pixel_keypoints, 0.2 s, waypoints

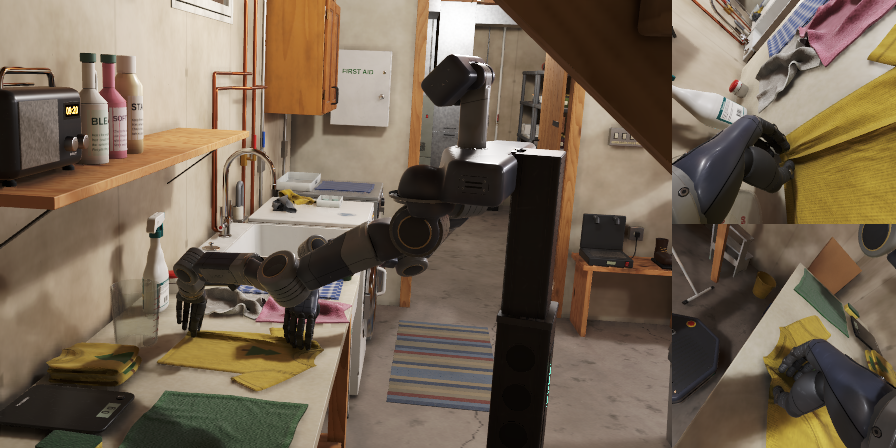R -70 292 1827, -4 98 20, -16 19 -97, 23, tips 16 33 122, 21 71 124, 4 72 124, -12 71 122, -27 73 109. L -360 272 1866, -17 96 22, 6 23 -97, 19, tips 16 -35 121, 21 -67 124, 4 -71 124, -12 -70 122, -27 -72 109. Base. Camera 673, 4 -98 -20

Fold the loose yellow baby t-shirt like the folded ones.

R473607500473671498469678503t500505499i500494499m500496500r500496500l500496500 L364593500357662502359656498t500500501i500503500m500503500r500504500l500505500 B500500500
